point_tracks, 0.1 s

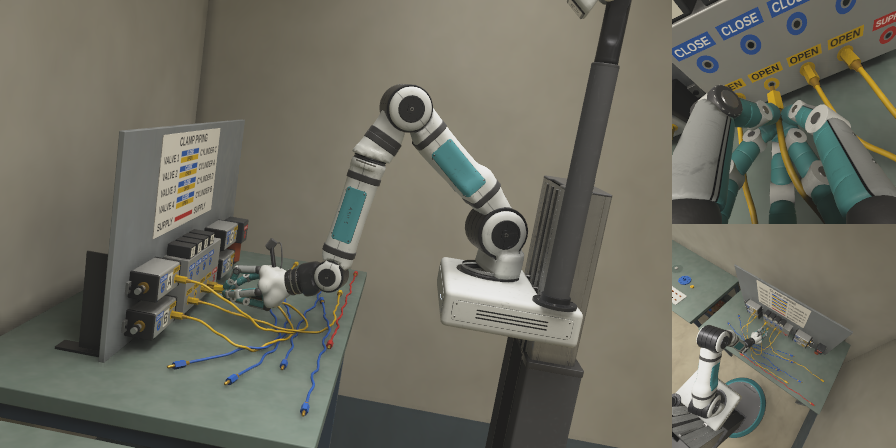R -249 163 1637, -95 19 26, 28 88 37, 3, tips 0 -19 141, 10 -5 147, 1 -2 147, -6 3 150, -7 -7 146. Base. Camera 565, 15 -97 -19
0: (276.3, 284.0, 1.606)
1: (227.3, 288.5, 1.633)
2: (230.5, 296.8, 1.641)
3: (0.000, -0.019, 0.141)
4: (0.010, -0.005, 0.147)
5: (0.001, -0.002, 0.147)
6: (-0.006, 0.003, 0.150)
7: (-0.007, -0.007, 0.146)
base: (0.000, 0.000, 0.000)

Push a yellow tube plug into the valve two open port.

0: (270.8, 291.9, 1.609)
1: (218.6, 289.0, 1.626)
2: (228.4, 312.8, 1.651)
3: (0.000, 0.001, 0.129)
4: (-0.033, 0.011, 0.103)
5: (-0.027, -0.038, 0.100)
6: (0.028, -0.038, 0.099)
7: (0.033, 0.013, 0.103)
